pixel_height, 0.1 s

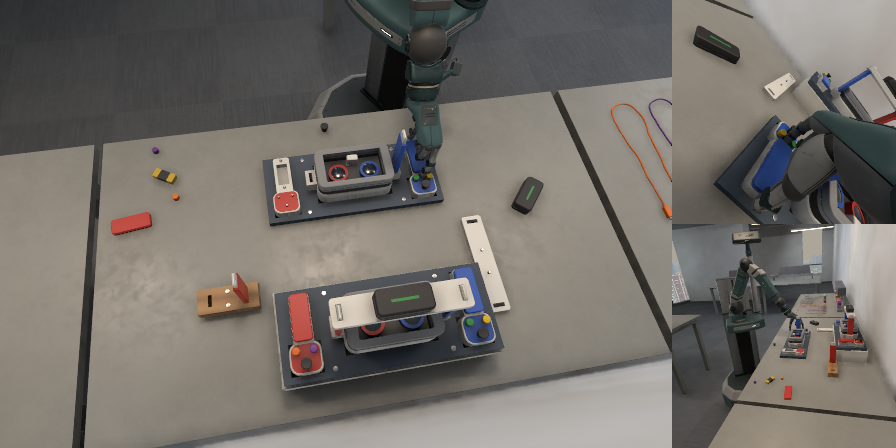R 206 776 499, -9 100 -2, 20 0 -98, 59, tips 15 -5 124, 15 94 125, 7 45 63. Base. Camera 826, 3 92 39, 100 -3 0

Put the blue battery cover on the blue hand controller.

R418151060500500500506t500497500i500507500m500498507 B500500500
